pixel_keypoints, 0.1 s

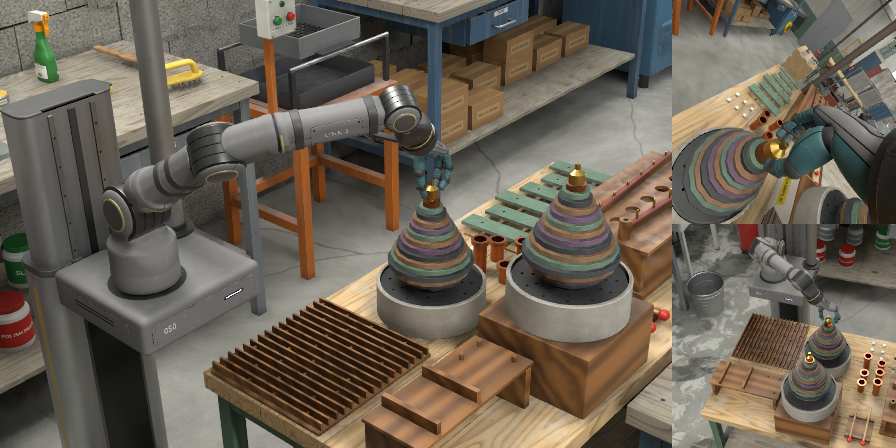R 174 -67 1867, 4 89 46, 67 -36 65, 32, tips 13 17 104, 20 62 105, 6 62 105. Base. Camera 1089, -4 -88 -47

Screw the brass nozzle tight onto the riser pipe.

R594354500590454496599435504t500500500i500500500m500500500 B500500500
